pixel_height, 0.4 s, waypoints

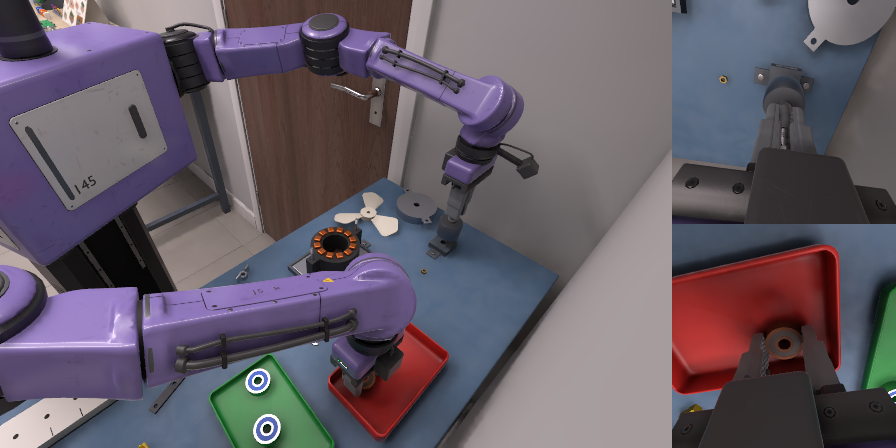R 49 523 227, 0 100 0, -72 0 -69, 36. L 244 436 517, 0 100 0, 72 1 69, 11. Base. Camera 544, 1 68 73, 100 -1 0

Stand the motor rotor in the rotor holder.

R362374021500500500464 L453212100501500499489 B500500500
